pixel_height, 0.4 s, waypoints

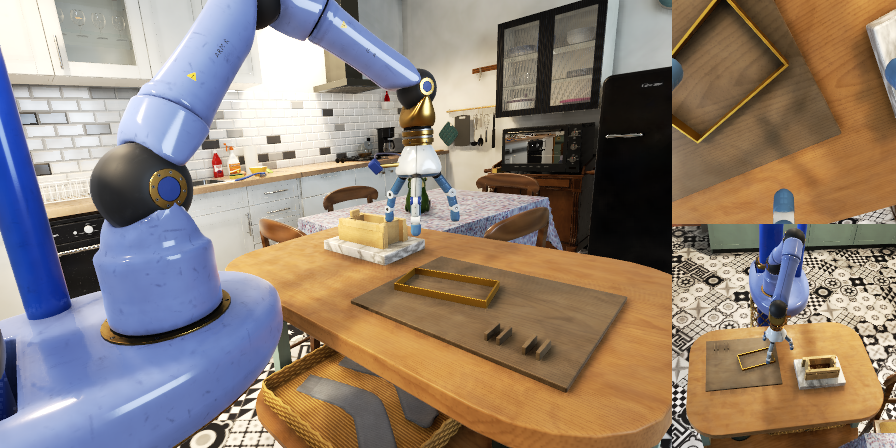R 158 175 709, 0 100 -2, 31 2 95, 140, tips 0 -78 147, 68 39 147, -67 39 147. Base. Camera 299, -2 23 97, 100 8 0

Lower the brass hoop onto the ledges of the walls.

R445239098502533500501t500500500i500501500m499500500 B500500500
